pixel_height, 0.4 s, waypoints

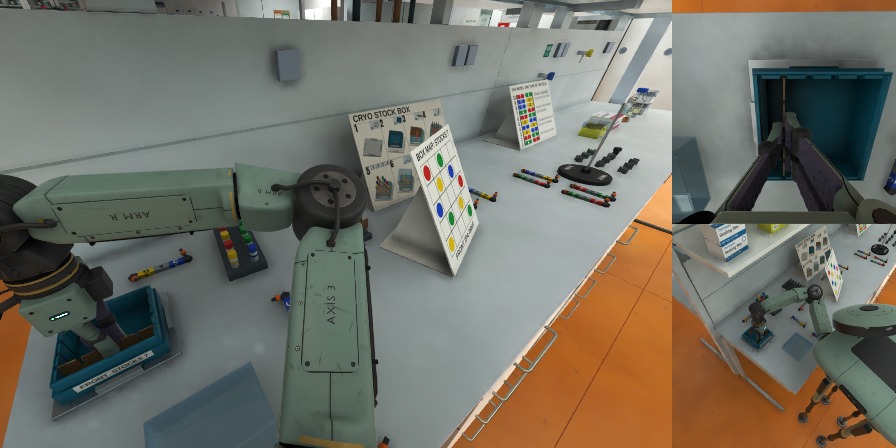R -363 400 237, 0 100 0, -58 0 82, 1. Base. Camera 452, 0 57 82, 100 0 0

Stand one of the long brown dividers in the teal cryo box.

R108345047501500500499 B500500500
